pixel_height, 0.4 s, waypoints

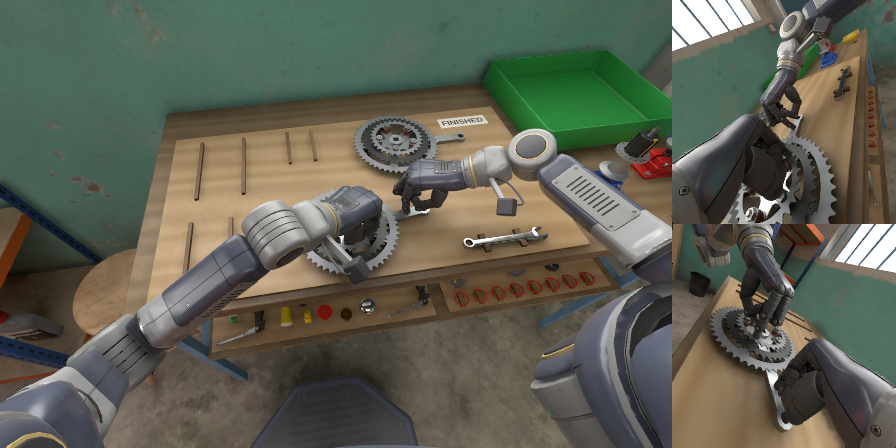R 139 506 381, -35 94 -1, -91 -34 24, 0, tips 21 44 81, 19 38 120, 6 44 74, -10 40 66, -23 39 60. L 65 484 315, 29 94 19, -62 33 -71, 0, tips 21 -45 80, 17 -55 127, 6 -44 74, -10 -40 67, -22 -39 60. Base. Camera 537, 0 83 56, 100 0 0

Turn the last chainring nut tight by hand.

R401210020500500499500t500500500i499503502m500500500r500500500l500500500 L359222052500500501500t500500501i501510497m500500500r500500500l500501500 B500500500
